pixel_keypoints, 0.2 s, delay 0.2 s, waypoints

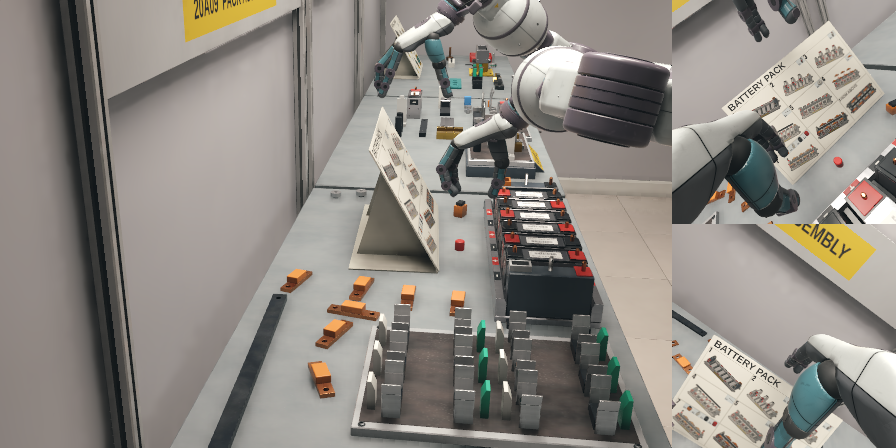R 173 -296 1712, 0 94 35, -100 -3 8, 119, tips 21 -14 152, 30 130 154, 6 130 155. L 286 -75 1608, -1 94 35, 94 14 -33, 57, tips 22 -19 153, 30 -96 155, 5 -97 154. Base. Camera 660, 0 -94 -35

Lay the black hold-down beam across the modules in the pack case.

R579216500t500500500i500500500m500500500 L628363480641451484607449473t500501500i500500500 B500500500
